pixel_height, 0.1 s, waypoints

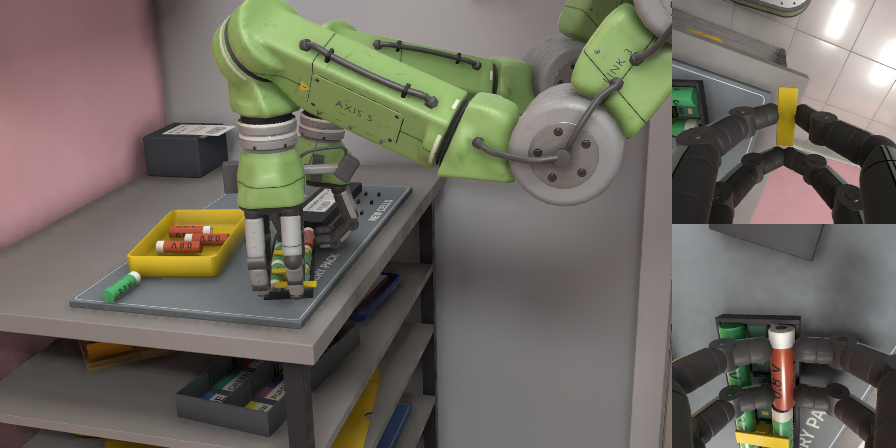R -59 409 1117, -18 98 0, 98 18 -1, 11, tips 18 -14 130, 18 13 128, -18 14 128, -18 -14 129. L -79 361 876, 0 100 0, 0 0 -100, 7, tips 18 13 146, 18 -10 146, -18 -5 146, -18 5 145. Base. Camera 425, -2 32 95, 100 5 0

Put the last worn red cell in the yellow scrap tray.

R306247011500500497489t500503499i500497500m500497500r500506497 L278282063499500500493t501480490i501529483m500526484r500475485 B500500500
